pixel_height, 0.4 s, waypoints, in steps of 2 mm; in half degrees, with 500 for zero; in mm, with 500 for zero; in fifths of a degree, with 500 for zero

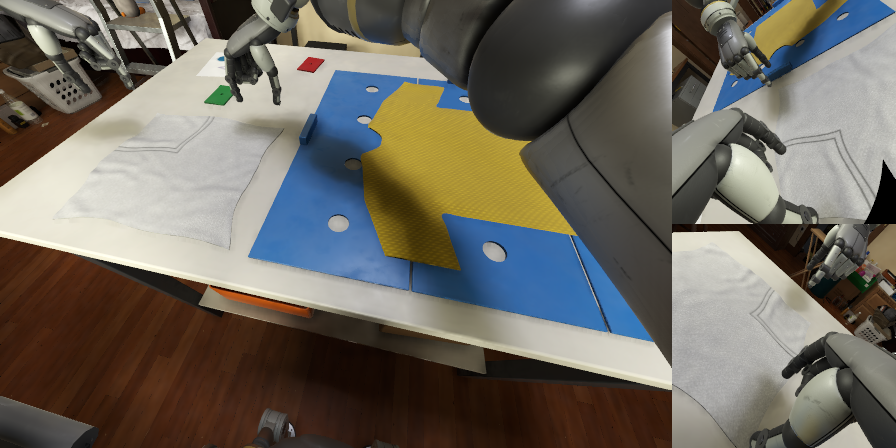R -140 210 405, -2 100 -8, -99 0 14, 38, tips 13 5 104, 13 73 106, 5 36 63, -8 33 56, -18 33 50. L -382 185 397, 1 100 -8, -99 0 -16, 37, tips 13 -5 104, 13 -73 105, 5 -37 63, -8 -34 55, -18 -33 50. Head 12 57. Camera 1083, 0 84 54, 100 0 0

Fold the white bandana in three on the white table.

R262109422501500500477t500516499i500483499m500500500r500501500l500499500 L147095425499522500478t500485499i500516499m500500500r500500499l500500500
